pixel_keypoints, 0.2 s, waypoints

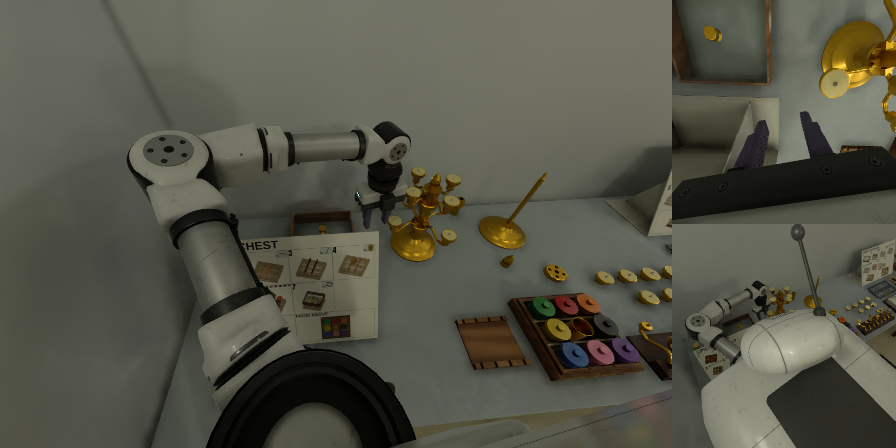R 104 -8 652, 0 67 74, 94 -25 22, 42. Base. Head -12 48. Camera 697, 0 -67 -74

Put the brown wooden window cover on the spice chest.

R522431536508489531529481531 E500500
